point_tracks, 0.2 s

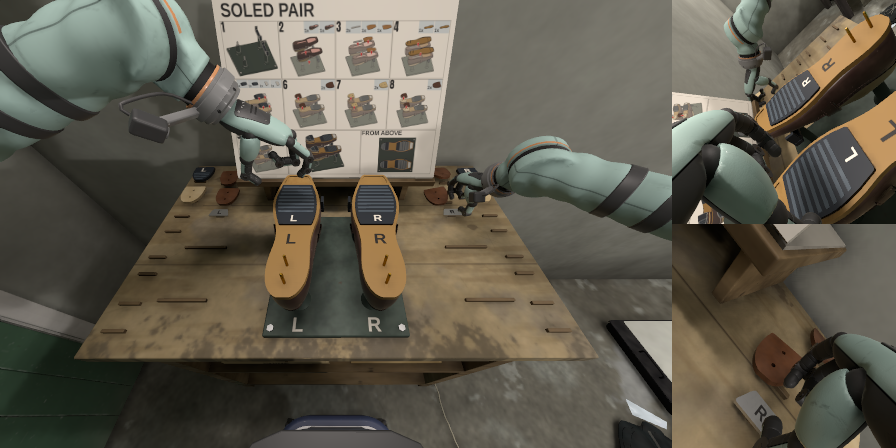R 288 -45 541, 0 65 76, -14 -76 64, 18, tips 13 18 90, 14 60 92, 5 37 62. L -86 -70 348, 0 64 77, -98 15 -12, 37, tips 13 -5 98, 13 -71 95, 5 -37 62. Base. Head 0 33. Camera 419, 0 -64 -77
0: (478.2, 161.9, 0.449)
1: (458.0, 210.0, 0.529)
2: (450.4, 199.0, 0.553)
3: (0.013, 0.018, 0.090)
4: (0.014, 0.060, 0.092)
5: (0.005, 0.037, 0.062)
10: (259.2, 94.1, 0.255)
11: (260.8, 180.0, 0.344)
12: (297.8, 175.5, 0.351)
13: (0.013, -0.005, 0.098)
14: (0.013, -0.071, 0.095)
15: (0.005, -0.037, 0.062)
base: (0.000, 0.000, 0.000)
head: (0.002, 0.569)

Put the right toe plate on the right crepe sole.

0: (473.9, 168.8, 0.462)
1: (454.8, 214.7, 0.542)
2: (447.6, 203.8, 0.566)
10: (236.2, 94.9, 0.263)
11: (247.8, 179.7, 0.350)
12: (275.7, 173.7, 0.360)
13: (0.014, -0.016, 0.090)
14: (0.014, -0.061, 0.091)
head: (-0.001, 0.566)
